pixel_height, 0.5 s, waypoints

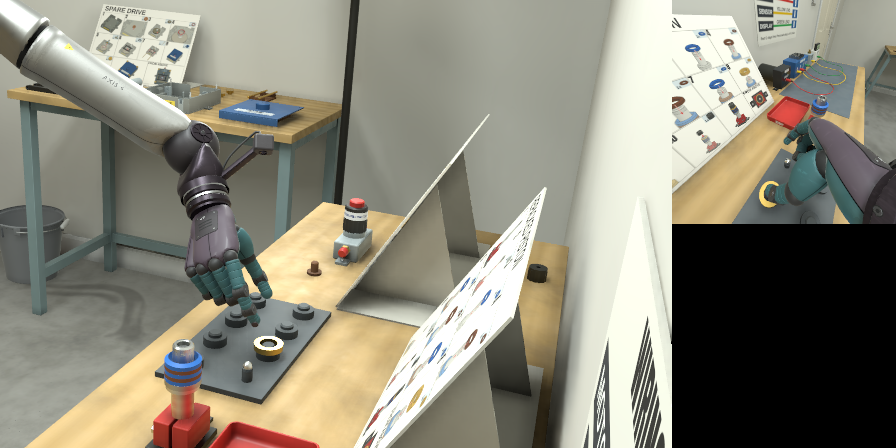R -64 434 889, 54 84 -8, -11 -2 -99, 45, tips 15 6 124, 15 88 125, 7 44 74, -10 41 65, -21 39 58. Base. Camera 536, 3 34 94, 100 -8 0

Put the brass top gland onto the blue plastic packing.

R266327052501496500499t500500500i500500500m500500500l500500501
